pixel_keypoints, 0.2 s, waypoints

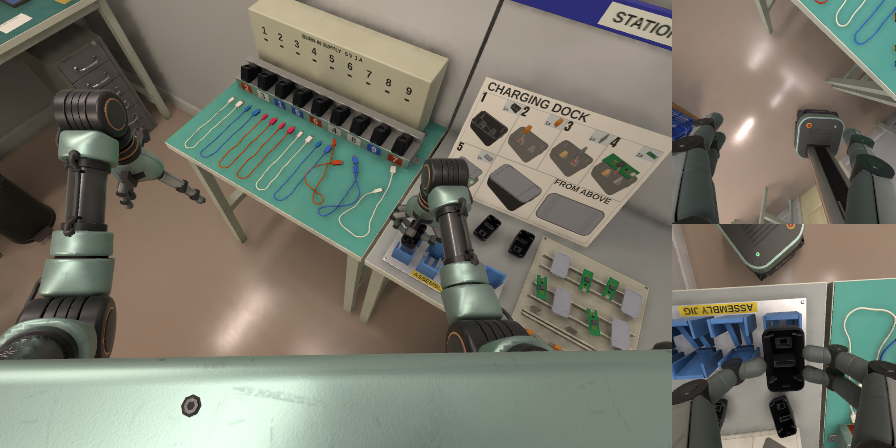R 196 25 830, -4 49 87, -84 -49 24, 35, tips 0 -26 129, 12 26 130, -12 26 130. L -367 -54 705, 0 48 88, 100 -1 1, 126, tips 0 75 145, 12 -74 147, -12 -74 147. Base. Camera 1645, 0 -47 -88

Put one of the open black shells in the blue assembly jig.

R588483526583525524567511522t500501499i500498499m500498499 L298407500 B500500500
